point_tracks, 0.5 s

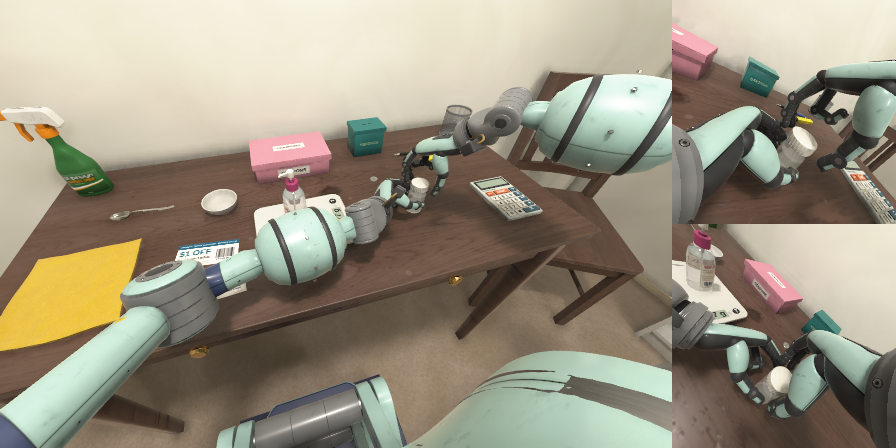R 201 -96 601, 0 70 72, -62 -56 55, 57, tips 15 11 124, 23 83 125, 7 83 125, -10 40 66. L 194 -64 634, 87 11 48, 28 69 -66, 33, tips 17 -21 124, 25 -69 126, 7 -70 125, -10 -43 56. Camera 450, 0 -69 -72
0: (434.5, 133.8, 0.515)
1: (434.0, 190.2, 0.580)
2: (407.7, 174.7, 0.622)
3: (0.015, 0.011, 0.124)
4: (0.023, 0.083, 0.125)
5: (0.007, 0.083, 0.125)
6: (-0.010, 0.040, 0.066)
10: (374.8, 188.7, 0.576)
11: (418.6, 203.8, 0.616)
12: (408.2, 190.4, 0.651)
13: (0.017, -0.021, 0.124)
14: (0.025, -0.069, 0.126)
15: (0.007, -0.070, 0.125)
16: (-0.010, -0.043, 0.056)

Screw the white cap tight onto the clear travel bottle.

0: (435.0, 133.3, 0.515)
1: (437.5, 183.8, 0.595)
2: (403.9, 179.3, 0.607)
4: (0.023, 0.084, 0.125)
10: (374.0, 189.9, 0.579)
11: (416.1, 203.0, 0.624)
12: (408.6, 193.4, 0.650)
13: (0.018, -0.056, 0.113)
14: (0.022, -0.051, 0.120)
15: (0.006, -0.052, 0.118)
